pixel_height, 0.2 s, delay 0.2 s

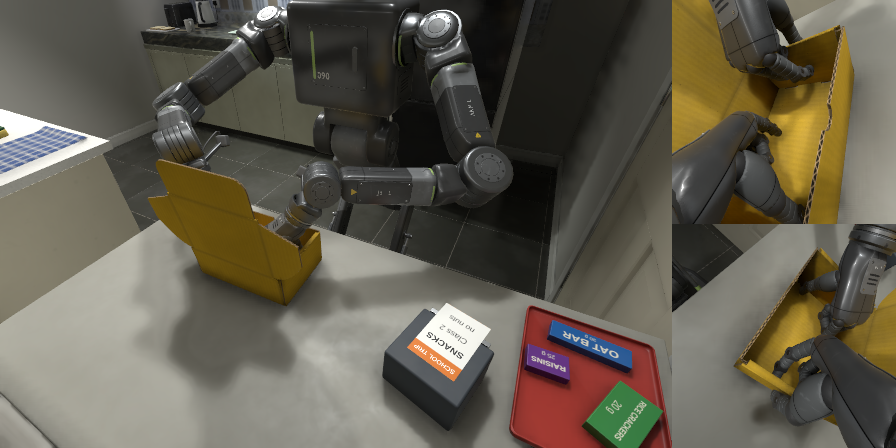R -267 490 597, -30 94 14, 84 33 -43, 0, tips 17 36 122, 27 56 122, 6 45 63, -10 43 56, -22 42 51. L -144 524 531, -1 100 0, 97 1 24, 72, tips 15 14 122, 16 -103 124, 6 -43 74, -10 -40 66, -21 -39 60. Base. Camera 537, -2 62 79, 100 3 0

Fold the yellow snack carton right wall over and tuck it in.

R223234045501500500500t505532484i494476488m500500501r500500500l500500500 L278268000501500498485t500494501i500512503m500500500r500500500l500501500 B500500500
